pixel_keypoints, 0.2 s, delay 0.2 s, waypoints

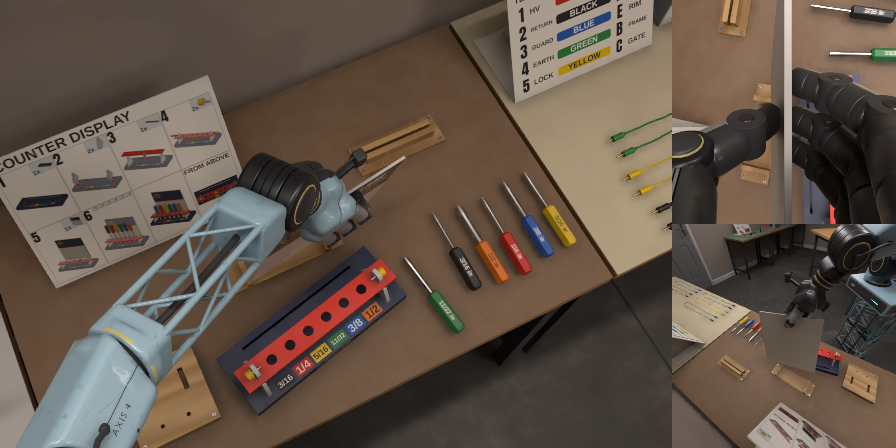R 2 -33 1263, 28 3 96, 56 81 -18, 0, tips 0 -13 175, 30 10 177, 0 10 178, -30 9 178. Base. Camera 2275, 1 -39 -92

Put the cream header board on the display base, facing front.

R459556472481544474487560474t500520490i500490495m500491496r500488495 B500500500
